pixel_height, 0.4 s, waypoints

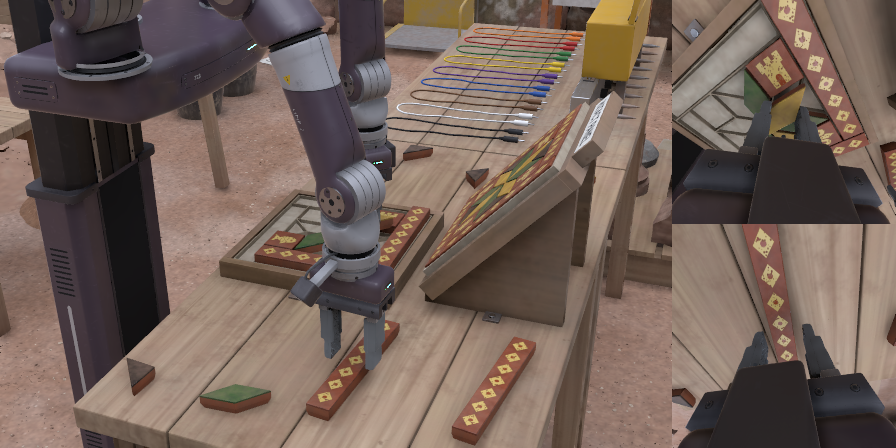R 5 666 949, 0 100 0, 89 0 -45, 47. L 31 643 1294, 0 100 1, 38 1 -92, 33. Base. Camera 711, -1 45 89, 100 3 0

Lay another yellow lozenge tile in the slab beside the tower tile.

R355356026500501500500 L365219055500500499467 B500500500
